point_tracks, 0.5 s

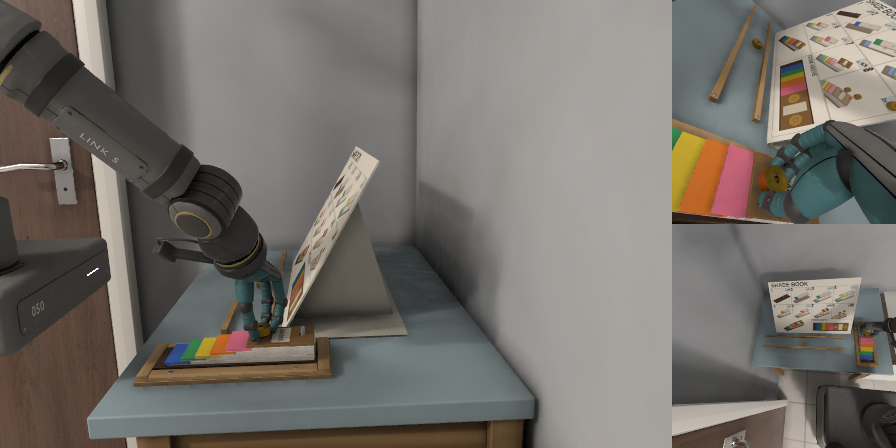R -99 139 673, 3 98 20, 44 -19 88, 19, tips 13 22 104, 20 56 105, 4 52 104. Base. Camera 1101, -3 -98 -20
0: (256.1, 239.6, 0.649)
1: (253.1, 332.0, 0.656)
2: (269.6, 321.1, 0.690)
3: (0.013, 0.022, 0.104)
4: (0.020, 0.056, 0.105)
5: (0.004, 0.052, 0.104)
base: (0.000, 0.000, 0.000)

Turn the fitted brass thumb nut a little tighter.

0: (254.7, 240.5, 0.650)
1: (268.4, 334.3, 0.650)
2: (252.2, 320.7, 0.697)
3: (0.012, 0.016, 0.104)
4: (0.020, 0.064, 0.105)
5: (0.005, 0.063, 0.105)
